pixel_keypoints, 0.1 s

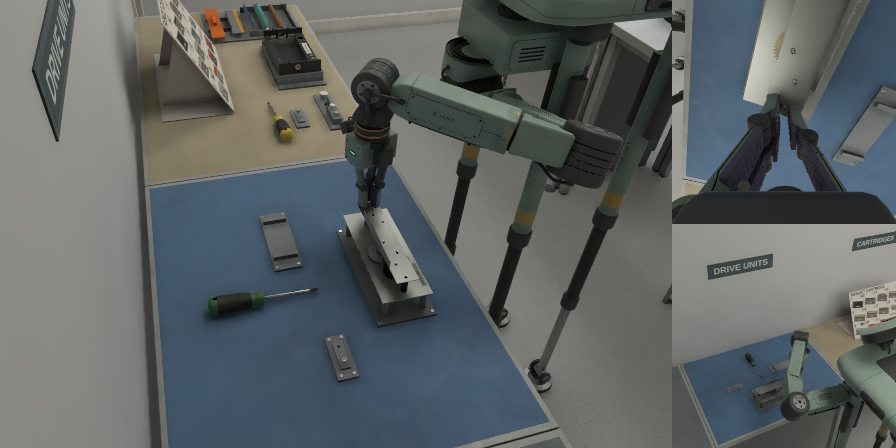R 62 -53 1150, -2 76 65, -82 36 -45, 8. Base. Camera 814, 2 -76 -66

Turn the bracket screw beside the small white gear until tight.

R536382502537458498526458507 B500500500
